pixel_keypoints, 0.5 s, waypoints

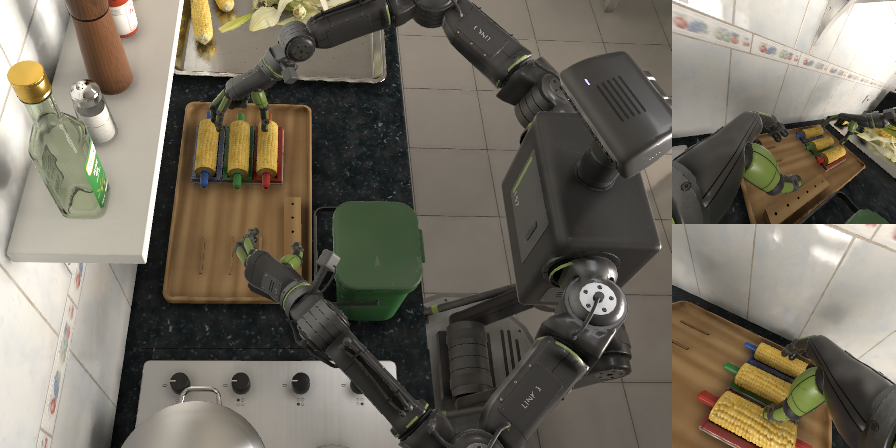R -206 -216 1422, -13 77 62, -98 -2 -18, 84, tips 15 -2 124, 24 95 125, 6 98 125, -10 40 64, -22 40 58. L -110 33 1160, 3 -44 90, 97 24 8, 62, tips 15 -8 124, 24 -85 125, 6 -85 126, -10 -40 66, -21 -39 60. Base. Camera 1227, 7 -51 -86

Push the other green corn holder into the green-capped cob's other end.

R429218493443305483398296478t500499500i500501500m500498500r500500502l501499502 L429575500460533500416517500t500500500i500501501m500500500r500500499l500500500 B500500500
